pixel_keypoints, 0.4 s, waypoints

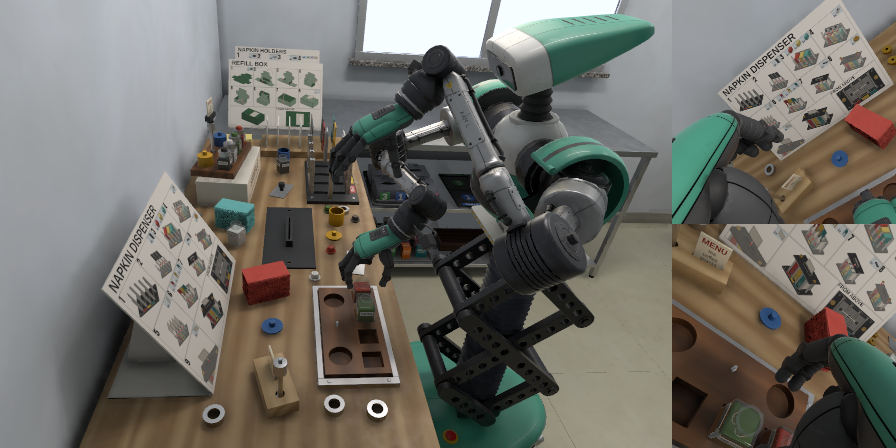R 67 126 1003, -8 84 54, -99 -3 -10, 57, tips 15 11 124, 24 83 125, 7 83 125, -10 39 64, -21 39 58. L 57 -97 842, -7 84 53, 99 1 11, 96, tips 15 12 123, 21 -106 124, 4 -106 125, -13 -107 122, -28 -104 102. Base. Camera 751, 7 -85 -53

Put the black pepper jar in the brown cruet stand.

R510441610523508598489502609t500499500i500500500m500500500r500501501l500500500 L537326501 B500500500
